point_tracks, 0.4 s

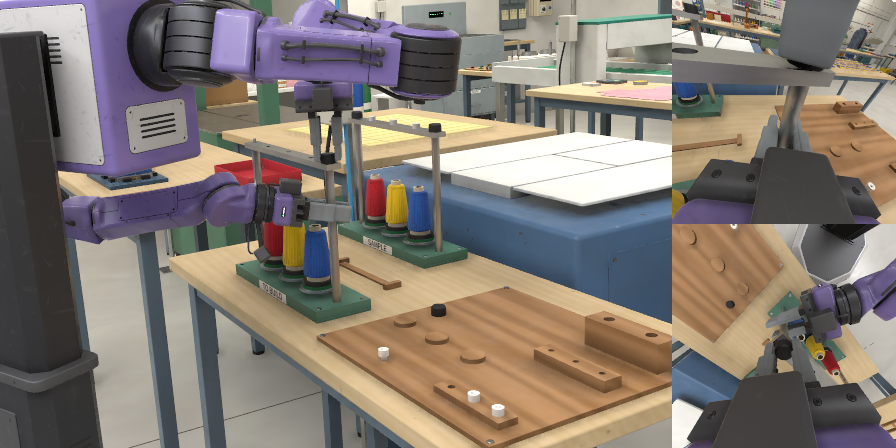R -14 -121 1493, 6 97 25, -100 4 8, 24. L 11 -21 1522, 98 10 18, 15 23 -96, 20. Base. Camera 534, -6 -97 -25
0: (322.5, 80.8, 1.464)
1: (339.8, 151.4, 1.492)
2: (313.9, 152.6, 1.495)
10: (272.8, 204.0, 1.500)
11: (343.4, 213.6, 1.503)
12: (339.7, 208.5, 1.541)
base: (0.000, 0.000, 0.000)

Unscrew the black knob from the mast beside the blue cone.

0: (322.5, 80.9, 1.464)
1: (330.9, 151.1, 1.501)
2: (322.9, 153.0, 1.486)
10: (272.6, 203.8, 1.501)
11: (342.3, 212.2, 1.513)
12: (340.4, 209.6, 1.532)
